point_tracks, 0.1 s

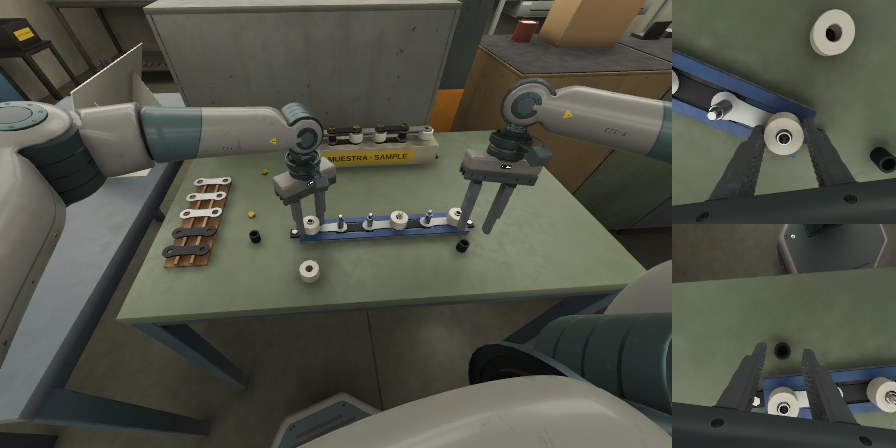R 315 4 590, -4 82 57, -99 -12 10, 44. L -64 0 658, 0 66 75, -81 44 -38, 47. Camera 535, 0 -66 -75
0: (493.9, 176.2, 0.522)
1: (488.1, 226.5, 0.587)
2: (458.9, 223.2, 0.594)
10: (305.4, 186.9, 0.568)
11: (298.3, 228.9, 0.645)
12: (320.6, 217.3, 0.671)

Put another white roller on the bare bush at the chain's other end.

0: (493.8, 176.1, 0.522)
1: (488.0, 226.4, 0.587)
2: (458.8, 223.1, 0.594)
10: (305.2, 187.2, 0.568)
11: (296.0, 230.3, 0.644)
12: (322.4, 216.4, 0.674)
